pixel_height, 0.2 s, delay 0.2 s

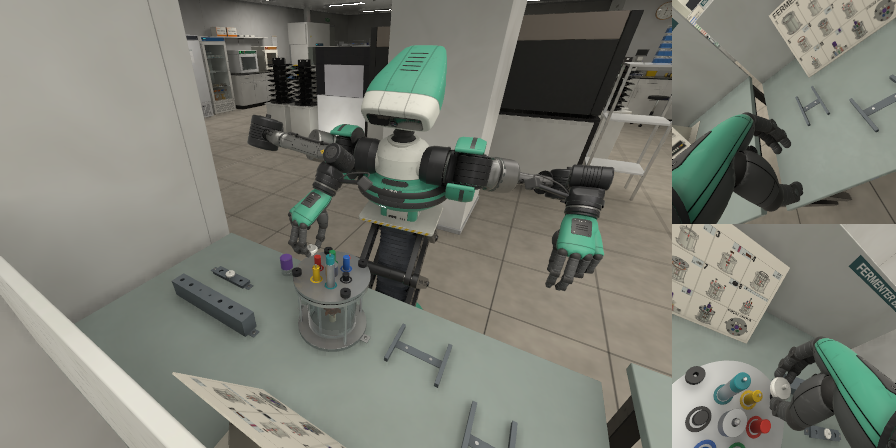R -62 421 603, -1 100 0, -73 -1 -68, 24, tips 14 28 124, 24 66 125, 6 67 125, -10 43 56, -22 42 50. L 476 441 519, -1 100 0, 45 0 89, 46, tips 15 -16 124, 24 -77 125, 6 -77 125, -10 -40 66, -22 -39 60. Base. Camera 703, 0 51 86, 100 1 0

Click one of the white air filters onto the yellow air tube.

R315251273500500500485t502518495i498491498m501491498r500499500l500500500 L552274263500500500499t500500500i500500500r500500500l500500500 B500500500
